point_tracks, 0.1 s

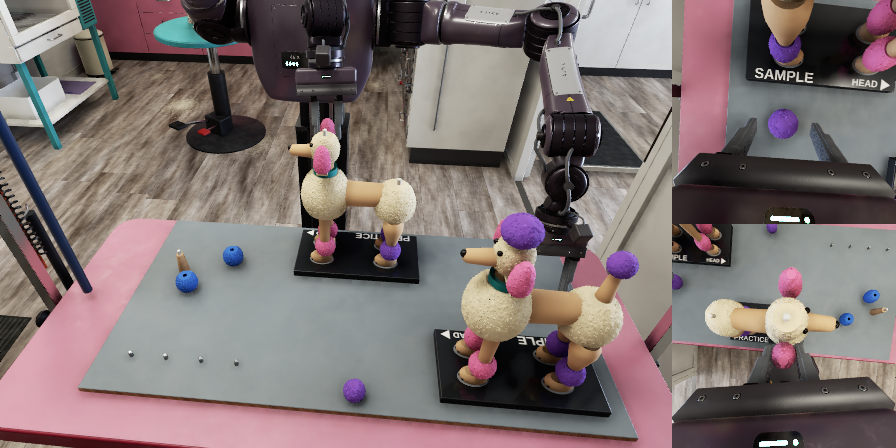R -17 -177 855, 2 93 37, -100 5 -6, 29. L 388 118 830, -3 93 36, -100 -6 7, 74. Base. Camera 703, 0 -77 -63
0: (324.5, 67.3, 0.810)
1: (339.1, 131.9, 0.856)
2: (313.9, 132.8, 0.853)
10: (552.5, 226.3, 0.786)
11: (514.0, 283.3, 0.833)
12: (564.8, 286.6, 0.826)
base: (0.000, 0.000, 0.000)

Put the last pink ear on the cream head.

0: (324.8, 71.6, 0.815)
1: (342.2, 135.5, 0.861)
2: (311.0, 136.6, 0.857)
10: (552.5, 226.6, 0.786)
11: (514.1, 283.6, 0.833)
12: (564.8, 286.9, 0.826)
